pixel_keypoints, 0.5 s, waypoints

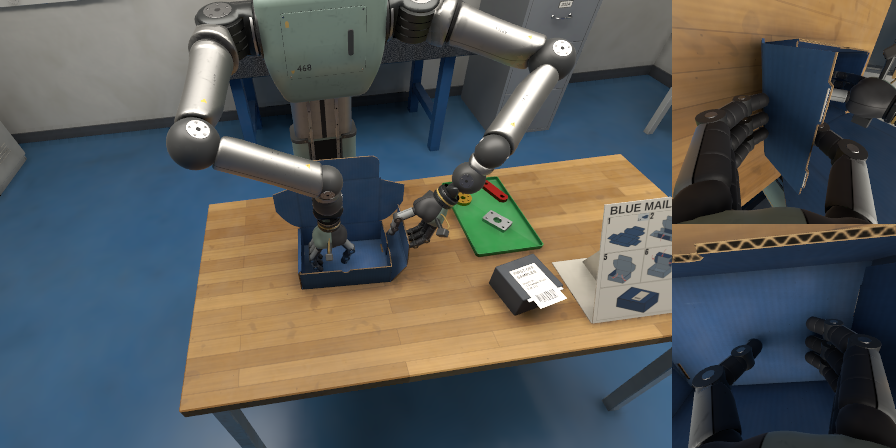R -12 103 1076, 4 69 72, -100 8 -3, 50, tips 0 -35 145, 23 33 147, 0 33 146, -23 33 146. L 175 28 1020, -60 59 54, -80 -38 -47, 35, tips 0 27 145, 23 -26 147, 0 -26 147, -23 -26 147. Base. Camera 869, -4 -69 -72

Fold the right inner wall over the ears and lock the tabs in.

R494514509509554508482557509t500494501i500501501m500501500r500500500 L624463488583500491595509488t500500500i500500500m500500500r500500500 B500500500
